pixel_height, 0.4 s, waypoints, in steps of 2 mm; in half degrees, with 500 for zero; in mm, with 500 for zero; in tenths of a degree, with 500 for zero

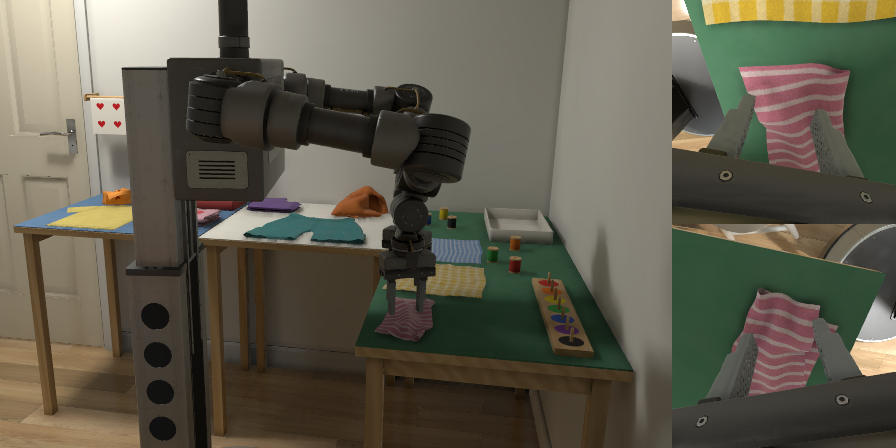R 153 505 1257, 0 100 0, -97 0 -22, 52. L 173 507 1451, 0 100 0, 85 0 -52, 52. Base. Camera 1332, 0 25 97, 100 -1 0

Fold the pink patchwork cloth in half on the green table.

R398321395500547500500 L398292394500459500500 B500500500
